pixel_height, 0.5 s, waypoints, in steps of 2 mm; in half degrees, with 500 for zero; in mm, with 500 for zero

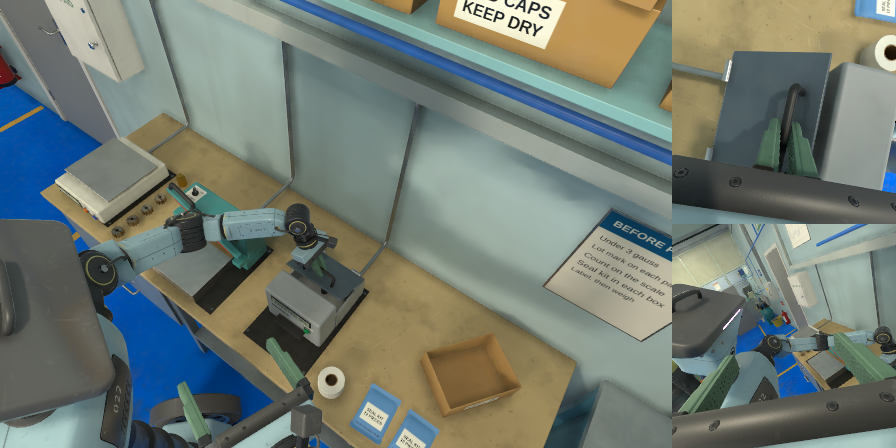R -113 558 175, -58 13 80, 81 21 55, 110. L -6 1143 662, 32 92 -22, -59 1 -80, 10. Camera 2078, 3 81 59, 100 -3 0

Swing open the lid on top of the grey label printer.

R232369760 L339243487510499492490
